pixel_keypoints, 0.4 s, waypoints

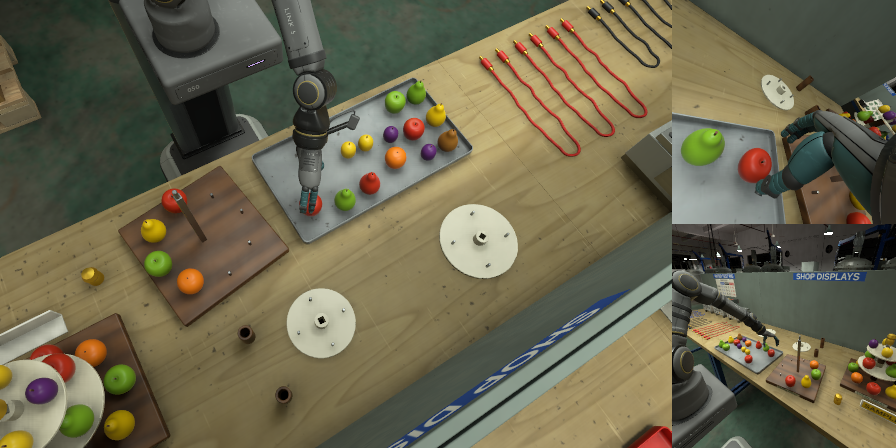R -50 -66 910, -6 38 92, -13 91 -39, 66, tips 12 0 105, 17 79 106, 3 78 106. Base. Camera 909, 6 -38 -92

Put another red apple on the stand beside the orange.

R476427561478439554472496553t500500500i500500500m500500500 B500500500
